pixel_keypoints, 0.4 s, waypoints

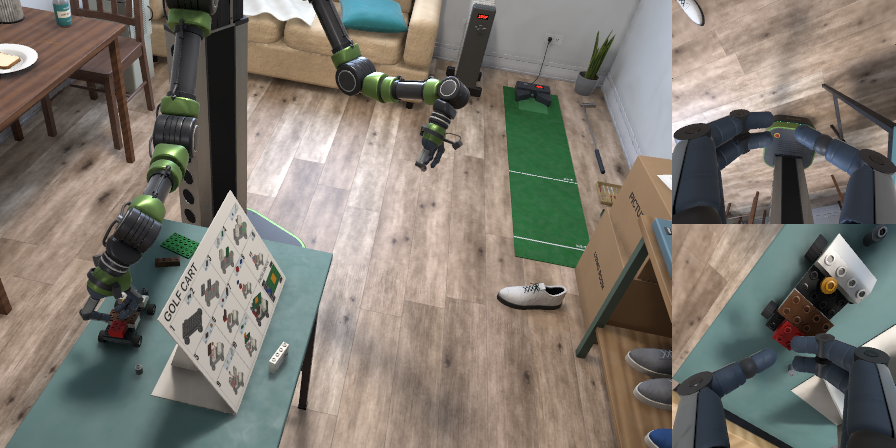R -495 210 1310, -14 78 60, 76 -31 57, 14, tips 0 -16 129, 12 15 130, -12 15 130. L 271 -167 1762, -10 76 64, -57 48 -66, 20, tips 0 19 129, 12 -18 131, -12 -18 131. Base. Camera 1142, 10 -76 -64

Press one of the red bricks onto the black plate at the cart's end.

R273580499272642502285635499t500502500i500498500m500498500 L597365500584421498593411502t500500500i500500500m500500500 B500500500
